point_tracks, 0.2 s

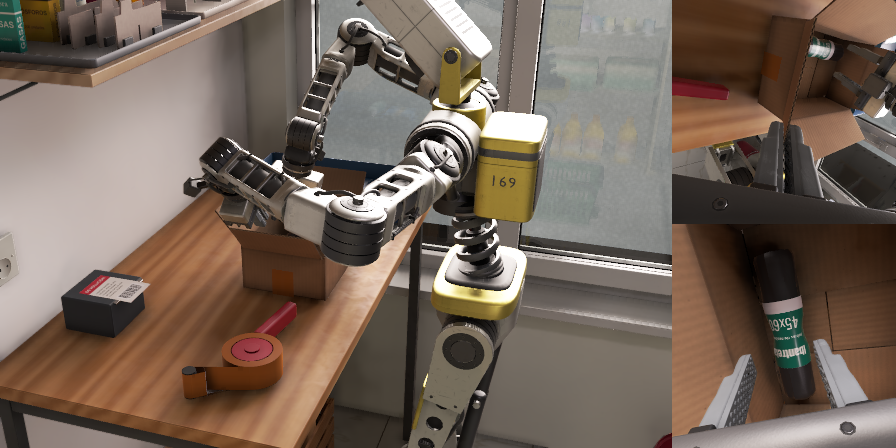R -105 -13 1817, -18 83 52, 94 30 -16, 52. L -139 -11 1514, 21 44 88, 25 -89 38, 4. Base. Camera 873, 0 -91 -42
0: (295.7, 170.0, 1.755)
1: (272.5, 212.3, 1.823)
2: (302.6, 222.0, 1.812)
10: (239.3, 185.9, 1.409)
11: (261.3, 211.2, 1.519)
12: (257.6, 222.7, 1.509)
base: (0.000, 0.000, 0.000)

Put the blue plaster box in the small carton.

0: (300.4, 148.8, 1.771)
1: (277.0, 193.0, 1.834)
2: (308.1, 200.3, 1.830)
10: (239.5, 185.5, 1.410)
11: (261.6, 210.2, 1.520)
12: (257.5, 223.2, 1.509)
